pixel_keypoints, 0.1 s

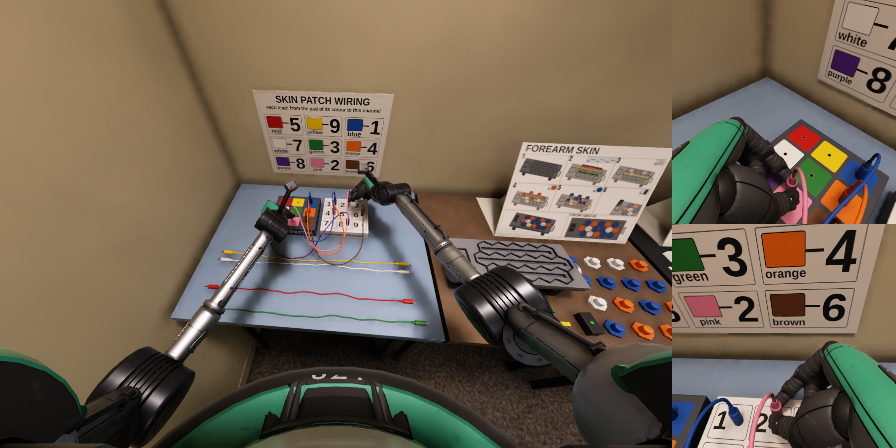R 52 -94 781, -62 36 70, 28 -73 63, 0, tips 14 36 124, 16 58 125, 6 44 65, -10 42 58, -21 41 53. L -151 -34 727, 37 9 92, 82 43 -37, 0, tips 14 -36 124, 16 -58 126, 7 -44 65, -10 -42 58, -21 -41 53. Base. Head 0 49. Camera 618, 0 -64 -77

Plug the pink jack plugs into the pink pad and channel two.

R539434506513462503515456503t502511497i501490497m500501498r500501498l500501499 L429474509455486506451483507t502489497i502510497m500500499r499499499l500499499 E500500
